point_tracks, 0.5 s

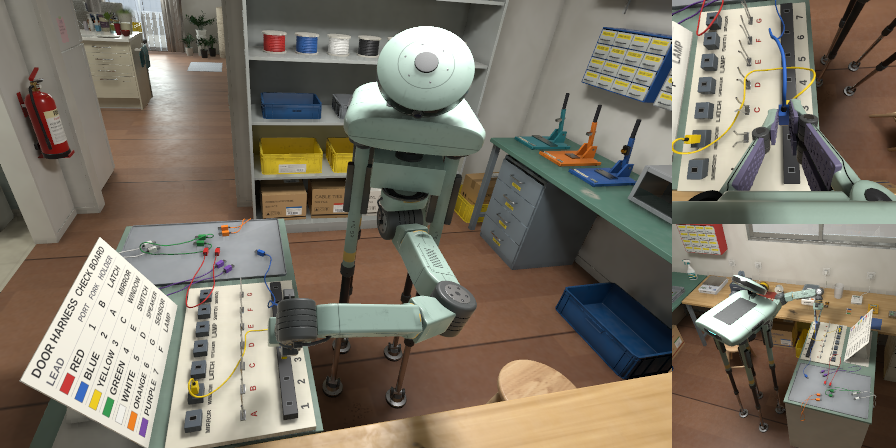R -122 266 888, -22 39 89, 97 2 23, 13. Base. Camera 861, 7 -84 -54
0: (288.2, 330.4, 0.781)
1: (275.2, 338.2, 0.884)
2: (289.6, 337.5, 0.891)
base: (0.000, 0.000, 0.000)

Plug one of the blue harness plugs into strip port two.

0: (289.5, 361.4, 0.782)
1: (281.8, 364.8, 0.888)
2: (290.6, 363.7, 0.893)
